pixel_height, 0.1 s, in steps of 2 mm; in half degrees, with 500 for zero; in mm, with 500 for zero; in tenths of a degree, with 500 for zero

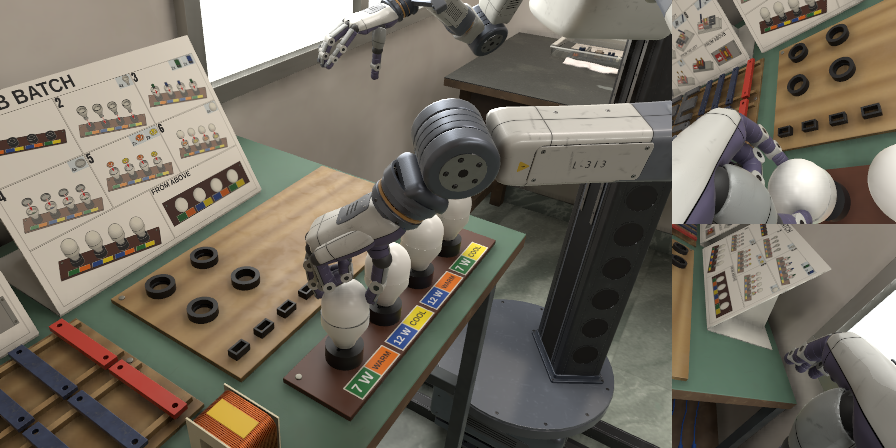R 38 371 1144, -30 94 -15, -84 -34 -43, 96, tips 15 -12 123, 21 106 124, 4 106 125, -13 107 122, -28 104 102. L 16 425 506, 2 100 -1, 98 -2 -18, 29, tips 15 -16 124, 15 -75 125, 6 -45 62, -10 -43 56, -22 -42 51. Base. Camera 1358, 1 55 84, 100 -1 0

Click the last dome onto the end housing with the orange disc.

R351067494t500500500 L344288468500500500485t502483497i503517497m500500500r500501500l501500500 B500500500
